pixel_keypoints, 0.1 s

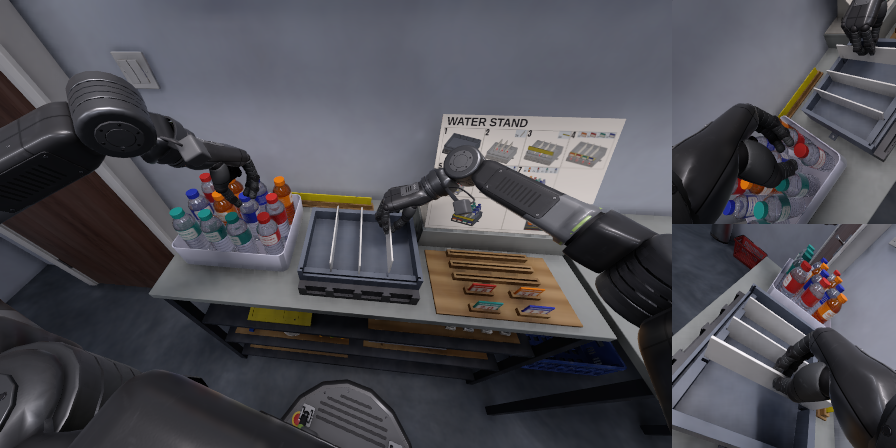R 141 11 600, -9 68 73, -99 -16 3, 0, tips 15 40 125, 24 54 126, 7 55 125, -10 43 56, -22 42 50. L -188 -56 466, 2 67 74, -51 64 -57, 16, tips 15 -31 125, 24 -62 125, 6 -62 125, -10 -40 66, -21 -39 60. Base. Head 19 45. Camera 587, -2 -67 -74

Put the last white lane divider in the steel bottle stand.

R567452504t503513496i498493498m500495498r500500500l500500501 L384375500399466496414449504t500500500i500500501m500500500r500500500l500500500 B500500500
